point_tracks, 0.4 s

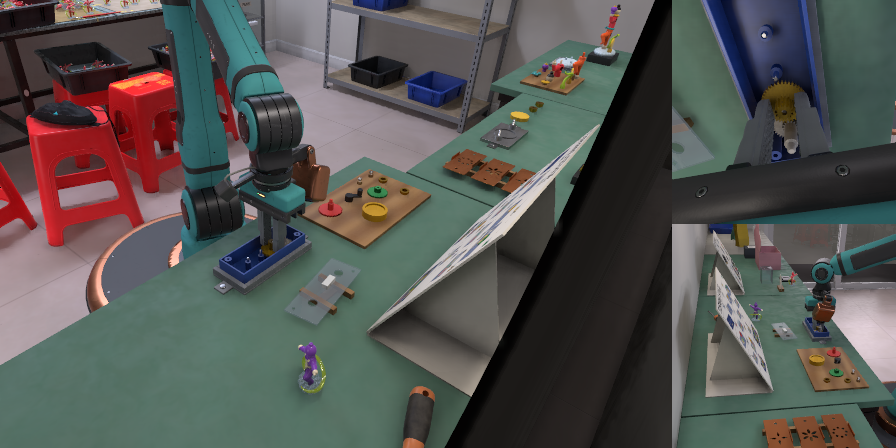R -114 30 883, -6 82 57, -79 -39 47, 20. Camera 570, 6 -82 -57
0: (270.6, 181.3, 0.815)
1: (279.5, 244.3, 0.874)
2: (263.0, 235.2, 0.893)

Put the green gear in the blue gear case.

0: (278.4, 152.4, 0.800)
1: (288.7, 219.5, 0.857)
2: (268.4, 209.0, 0.880)
